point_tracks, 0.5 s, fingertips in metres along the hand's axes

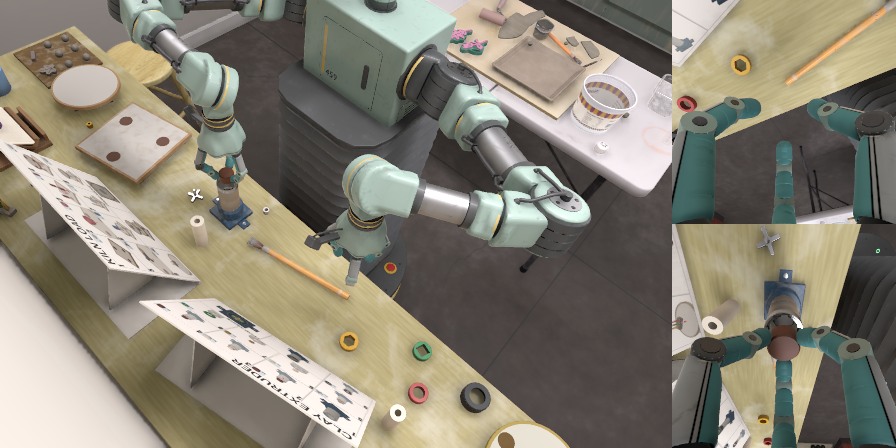R -240 -115 1050, -10 55 83, 93 -25 28, 29, tips 0 -23 146, 19 11 147, -20 11 147. L 33 71 916, -10 55 83, -78 -56 27, 52, tips 0 34 147, 29 -17 147, -30 -17 147. Base. Camera 989, 10 -55 -83
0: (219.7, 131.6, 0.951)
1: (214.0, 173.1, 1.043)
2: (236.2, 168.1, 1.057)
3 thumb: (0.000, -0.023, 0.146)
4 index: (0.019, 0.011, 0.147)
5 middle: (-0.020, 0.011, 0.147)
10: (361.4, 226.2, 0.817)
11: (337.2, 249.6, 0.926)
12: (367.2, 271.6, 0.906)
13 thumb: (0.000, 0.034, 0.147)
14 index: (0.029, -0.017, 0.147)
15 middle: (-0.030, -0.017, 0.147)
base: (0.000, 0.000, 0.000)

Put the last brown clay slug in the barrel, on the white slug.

0: (220.7, 139.0, 0.968)
1: (218.4, 178.5, 1.063)
2: (233.5, 175.0, 1.072)
3 thumb: (0.000, -0.019, 0.145)
4 index: (0.015, 0.008, 0.145)
5 middle: (-0.015, 0.008, 0.145)
10: (361.3, 226.1, 0.817)
11: (337.2, 249.6, 0.926)
12: (367.1, 271.5, 0.906)
13 thumb: (0.000, 0.033, 0.147)
14 index: (0.030, -0.017, 0.147)
